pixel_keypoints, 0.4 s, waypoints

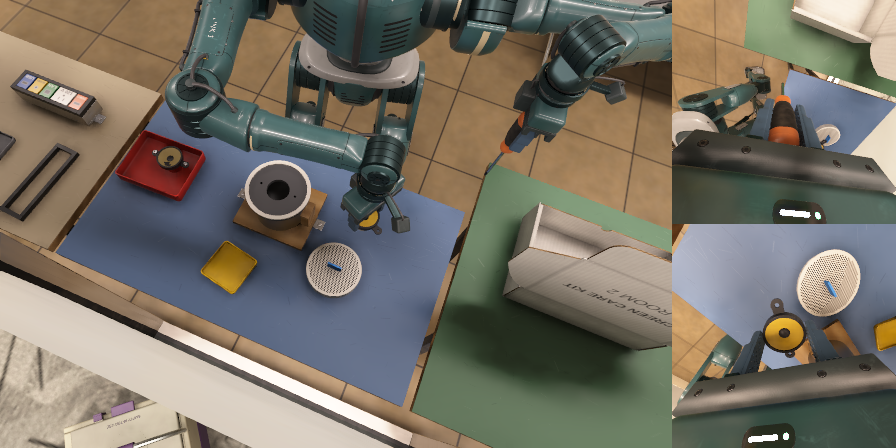R 60 -18 841, -5 38 92, -76 59 -29, 58. L 325 -154 751, -5 38 92, -32 87 -37, 29. Base. Camera 903, 5 -38 -92

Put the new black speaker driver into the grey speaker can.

R455384479466413484448456479 L717302499680375507682362492 B500500500
